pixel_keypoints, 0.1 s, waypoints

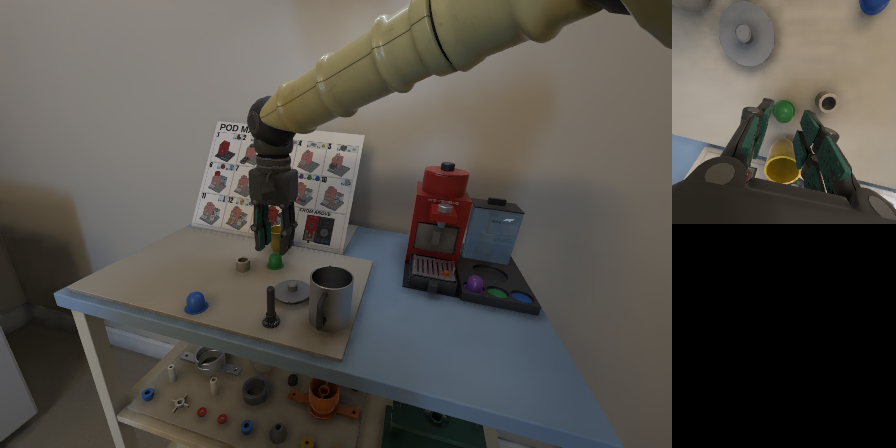R -124 34 620, -6 92 38, -97 -15 21, 38. Camera 341, 7 -92 -38

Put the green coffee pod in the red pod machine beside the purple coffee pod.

hold
